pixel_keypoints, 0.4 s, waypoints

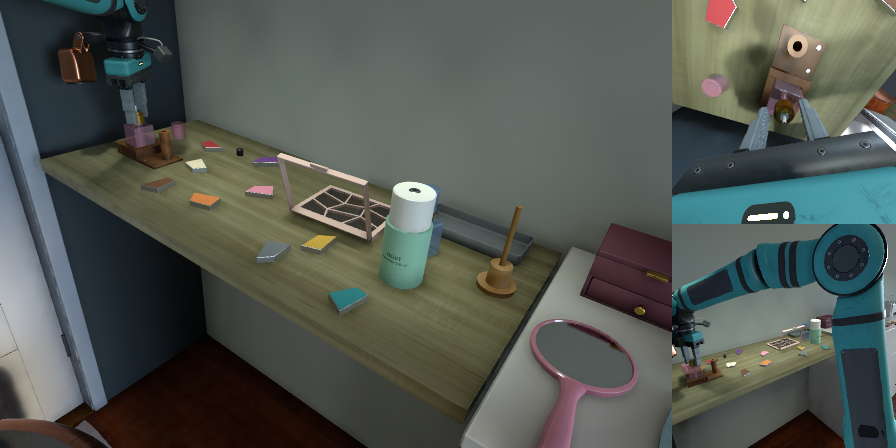R -426 -234 984, -6 86 50, -6 50 -86, 42. Camera 409, 7 -86 -50

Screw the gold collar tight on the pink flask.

R292248500293331487311340512
